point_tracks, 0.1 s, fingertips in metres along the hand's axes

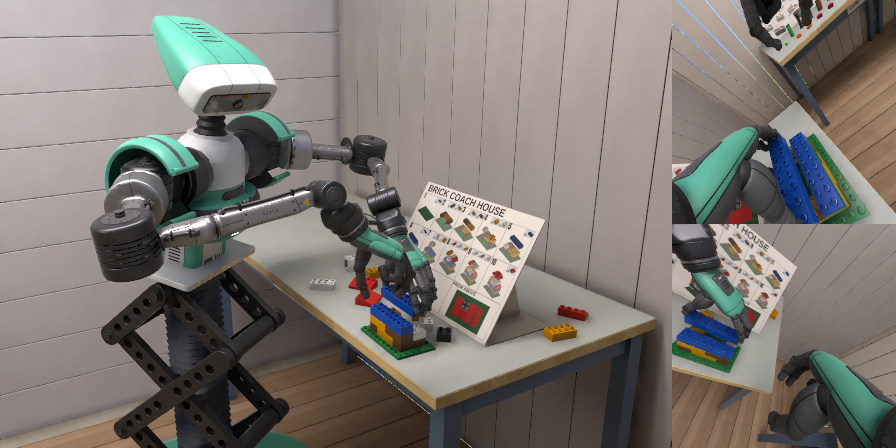R 84 123 1174, 2 95 30, 97 -8 21, 44, tips 15 17 124, 24 77 125, 6 77 125, -10 40 66, -22 39 60. L 145 165 1397, 1 95 31, -46 -27 85, 96, tips 13 23 118, 21 -115 119, 4 -115 120, -12 -109 120, -28 -106 101. Base. Camera 1426, -1 -96 -30
0: (380.9, 227.8, 1.138)
1: (363.8, 291.6, 1.168)
2: (397.2, 287.9, 1.181)
3 thumb: (0.015, 0.017, 0.124)
4 index: (0.024, 0.077, 0.125)
5 middle: (0.006, 0.077, 0.125)
6 ring: (-0.010, 0.040, 0.066)
7 little: (-0.022, 0.039, 0.060)
10: (402.1, 246.6, 1.360)
11: (387.0, 288.6, 1.446)
12: (415.9, 308.0, 1.347)
13 thumb: (0.013, 0.023, 0.118)
14 index: (0.021, -0.115, 0.119)
15 middle: (0.004, -0.115, 0.120)
16 ring: (-0.012, -0.109, 0.120)
17 little: (-0.028, -0.106, 0.101)
base: (0.000, 0.000, 0.000)

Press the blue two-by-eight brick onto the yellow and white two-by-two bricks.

0: (380.8, 227.7, 1.138)
1: (363.7, 291.5, 1.168)
2: (397.2, 287.7, 1.181)
3 thumb: (0.015, 0.018, 0.124)
6 ring: (-0.010, 0.041, 0.065)
7 little: (-0.021, 0.039, 0.059)
10: (402.0, 246.8, 1.360)
11: (387.0, 288.9, 1.446)
12: (415.9, 308.3, 1.347)
13 thumb: (0.012, -0.002, 0.124)
14 index: (0.020, -0.090, 0.126)
15 middle: (0.004, -0.103, 0.123)
17 little: (-0.028, -0.107, 0.101)
